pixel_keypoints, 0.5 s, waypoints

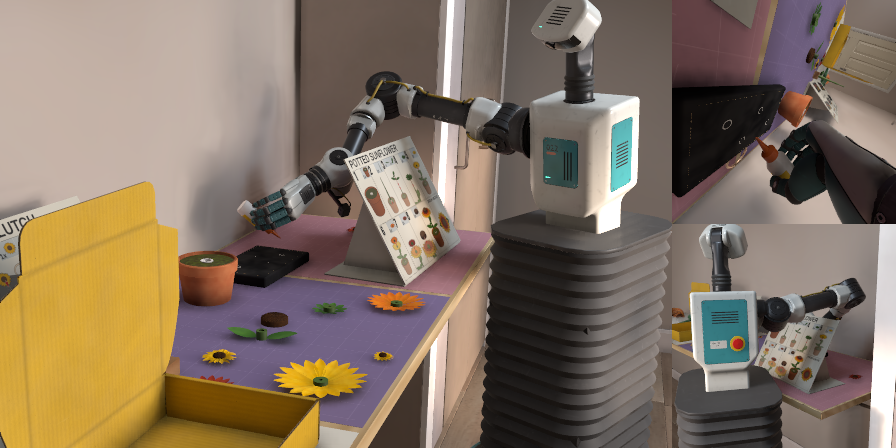R -172 -10 1964, -92 34 19, -3 43 -90, 29, tips 15 24 124, 21 67 125, 4 68 125, -12 64 122, -28 64 109. Base. Camera 573, 2 -97 -24

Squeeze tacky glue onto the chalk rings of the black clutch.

R472465501425487498424496505t499514496i500493498m500496498r500496499l500500500 B500500500
